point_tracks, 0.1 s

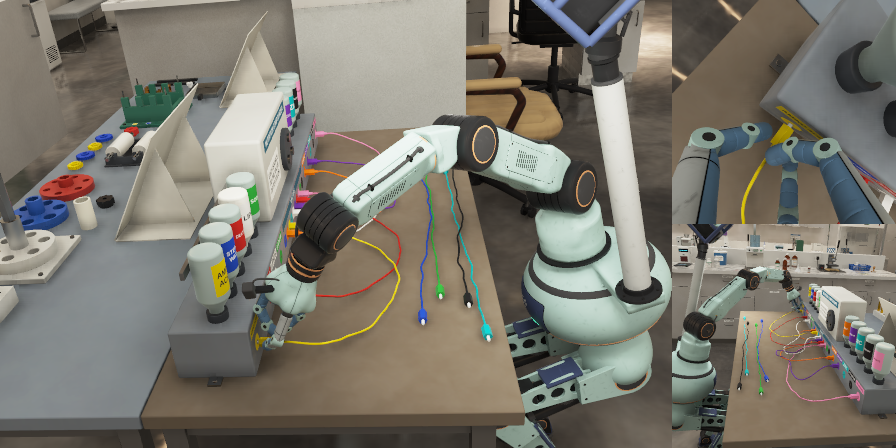R -118 193 1167, -42 78 47, -7 -55 83, 23, tips 0 -23 143, -10 -5 126, -16 18 147. Base. Camera 767, -9 -88 -47
0: (293.9, 283.5, 1.111)
1: (266.9, 342.7, 1.149)
2: (267.2, 325.8, 1.185)
3: (0.000, -0.023, 0.143)
4: (-0.010, -0.005, 0.126)
5: (-0.016, 0.018, 0.147)
base: (0.000, 0.000, 0.000)

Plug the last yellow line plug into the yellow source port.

0: (294.0, 283.6, 1.111)
1: (266.9, 342.6, 1.150)
2: (267.2, 326.0, 1.185)
3: (0.000, -0.024, 0.147)
4: (-0.010, -0.005, 0.127)
5: (-0.018, 0.012, 0.147)
